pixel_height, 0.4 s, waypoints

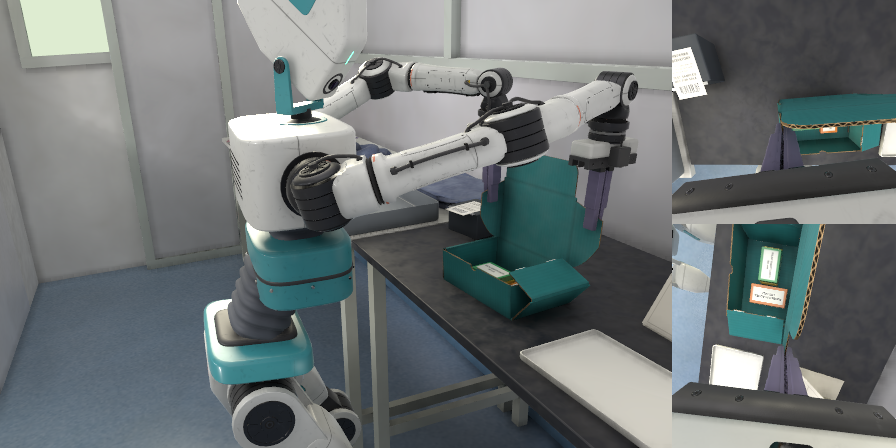R 486 386 1055, -6 100 0, 90 5 44, 2. L 342 385 1271, 0 100 0, 47 0 -88, 2. Base. Camera 575, -2 32 95, 100 5 0

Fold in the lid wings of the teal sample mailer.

R595221188500465497498 L489195190498501503498 B500500500
